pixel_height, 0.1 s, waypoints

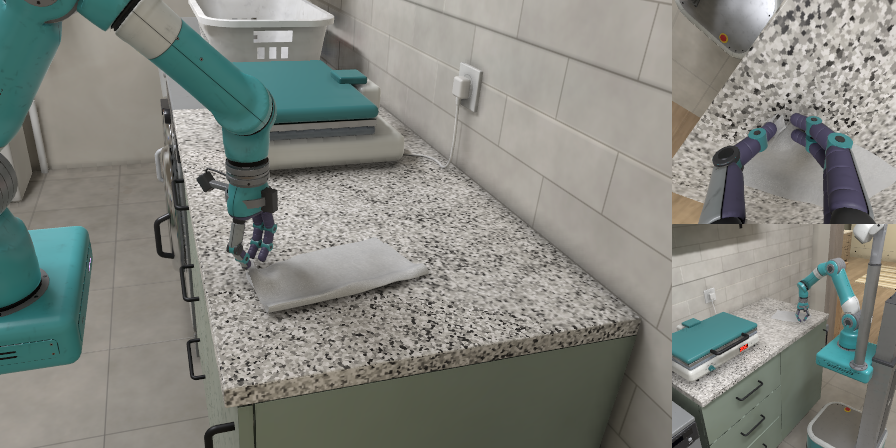R -108 454 766, 1 100 2, 46 -2 89, 14, tips 0 -15 122, 10 13 123, -10 13 123. Camera 747, 2 46 89, 100 -4 0

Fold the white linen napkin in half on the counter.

R258234323503527500536t500480500i500520500m500520500
